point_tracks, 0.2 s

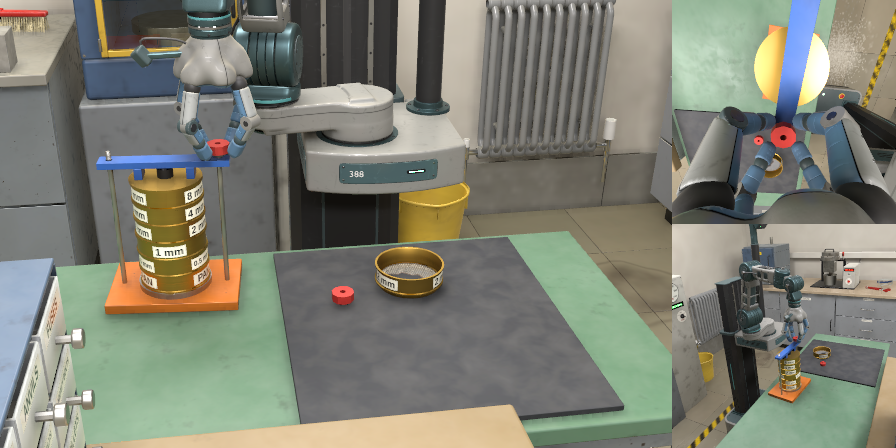R -172 -119 1266, 1 90 45, 54 -38 75, 39, tips 0 -29 158, 29 0 158, 0 29 158, -29 0 157. Base. Camera 707, 0 -89 -45
0: (211.4, 61.0, 1.213)
1: (203.9, 147.7, 1.244)
2: (229.9, 135.3, 1.289)
3: (0.000, -0.029, 0.158)
4: (0.029, 0.000, 0.158)
5: (0.000, 0.029, 0.158)
6: (-0.029, 0.000, 0.157)
base: (0.000, 0.000, 0.000)

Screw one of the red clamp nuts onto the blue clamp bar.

0: (210.7, 61.1, 1.213)
1: (205.2, 146.5, 1.249)
2: (227.3, 136.6, 1.284)
3: (0.000, -0.023, 0.158)
4: (0.024, 0.000, 0.158)
5: (0.000, 0.024, 0.158)
6: (-0.025, 0.000, 0.157)
